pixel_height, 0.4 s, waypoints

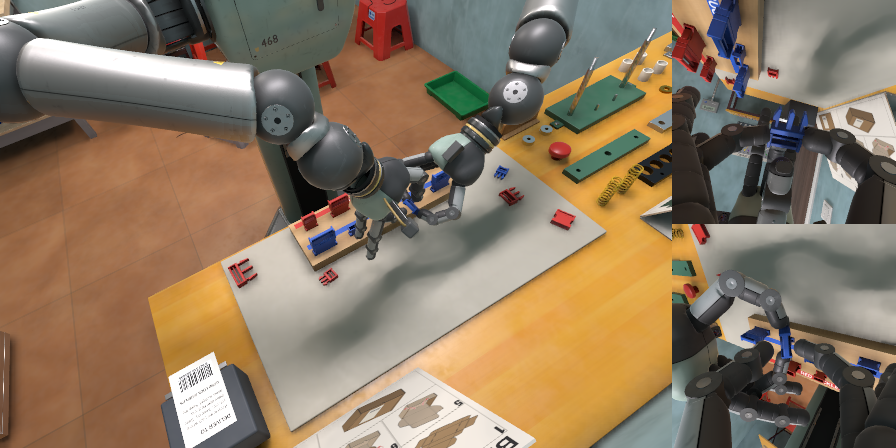R 61 489 388, 45 83 33, -72 55 -42, 17, tips 0 -19 145, 23 103 129, 0 17 147, -23 98 133. L 67 515 396, -70 60 -38, 58 18 -79, 24, tips 0 23 129, 23 -78 145, 0 -18 130, -23 -78 145. Base. Camera 646, -10 80 59, 99 12 0

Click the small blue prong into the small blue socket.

R409205147500500500492t500505500i500501500m500494500r500505495 L409208131501501499485t500496498i500500500m500508496r500500500 B500500500
